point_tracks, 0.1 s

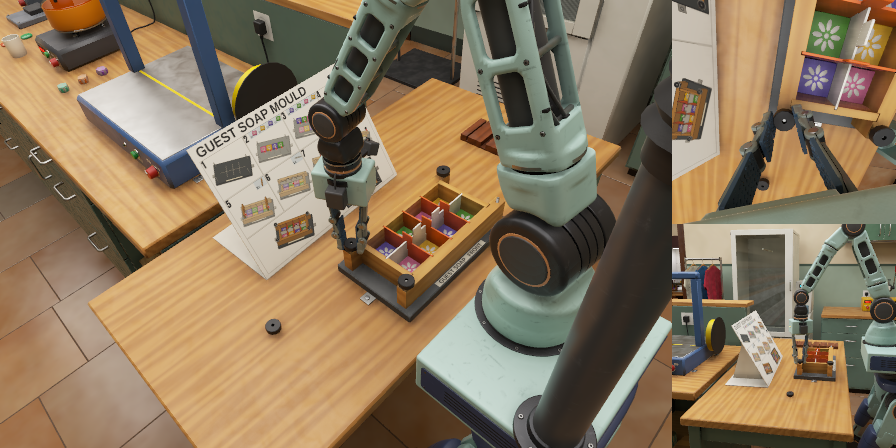R 29 31 937, 10 70 71, 93 18 -31, 26. Base. Camera 774, -10 -70 -70
0: (345.0, 192.4, 0.852)
1: (339.0, 236.8, 0.944)
2: (361.8, 241.5, 0.930)
base: (0.000, 0.000, 0.000)

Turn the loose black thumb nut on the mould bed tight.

0: (344.9, 192.4, 0.852)
1: (345.4, 237.9, 0.940)
2: (355.0, 240.4, 0.933)
